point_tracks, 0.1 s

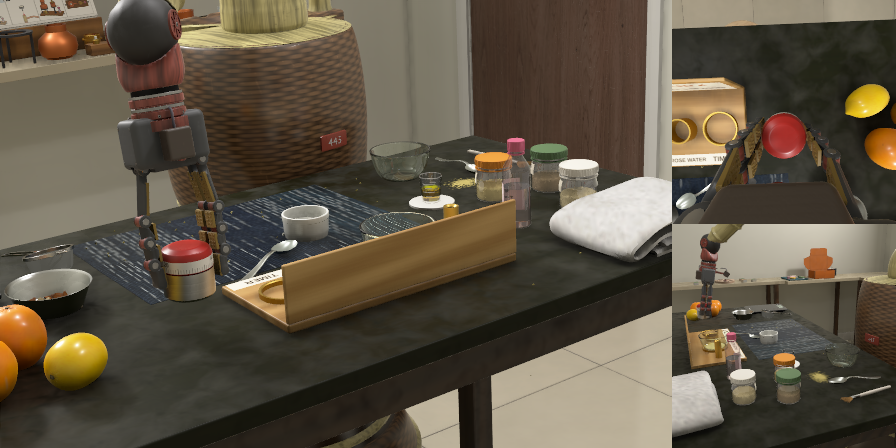R -177 48 1326, 16 97 16, -83 22 -51, 60. Camera 540, -6 -95 -32
0: (167.3, 163.9, 1.307)
1: (215.8, 255.6, 1.346)
2: (154.7, 271.7, 1.305)

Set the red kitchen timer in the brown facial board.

0: (206.0, 154.4, 1.331)
1: (249.3, 245.3, 1.369)
2: (197.5, 259.2, 1.333)
